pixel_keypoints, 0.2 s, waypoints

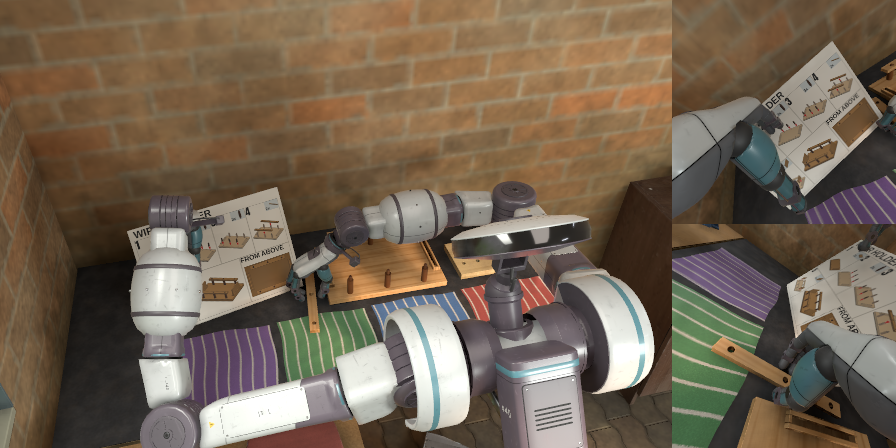R -71 198 1716, 1 77 63, -100 6 -6, 35, tips 21 30 153, 30 86 155, 6 85 154. L -355 75 1513, 1 77 63, 22 62 -76, 119, tips 21 14 152, 30 -130 154, 6 -130 154. Base. Camera 1261, -1 -77 -63

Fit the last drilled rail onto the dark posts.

R473556500482601500466603500t500504500i500495500m500495500 L351487500 B500500500
